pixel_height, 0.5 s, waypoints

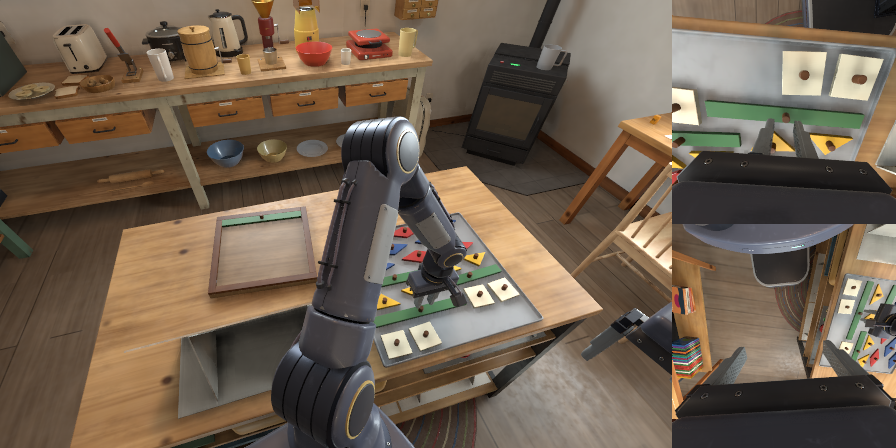R 355 404 113, 0 100 0, -47 0 88, 110. L 231 746 438, 0 100 0, -97 0 -26, 27. Base. Head 62 46. Camera 803, 0 72 69, 100 0 0

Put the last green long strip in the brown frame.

R643396398500500500500 L421306031 B500500500
